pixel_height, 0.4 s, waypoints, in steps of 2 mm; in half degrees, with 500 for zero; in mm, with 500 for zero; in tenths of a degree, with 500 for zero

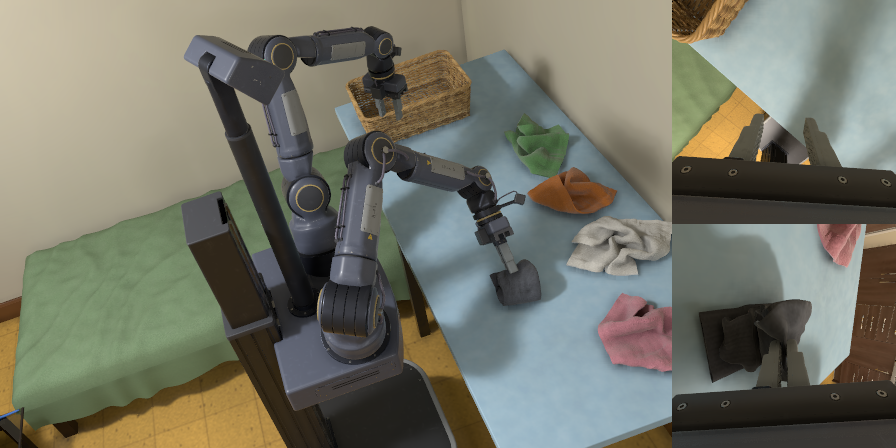R 132 1332 1148, 25 67 -70, 22 -74 -63, 6. L -106 1162 1617, 0 100 -1, 82 0 -57, 44. Base. Camera 2201, -15 68 71, 98 22 0

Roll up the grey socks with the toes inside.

R509266433495500499499 L390112519 B500500500
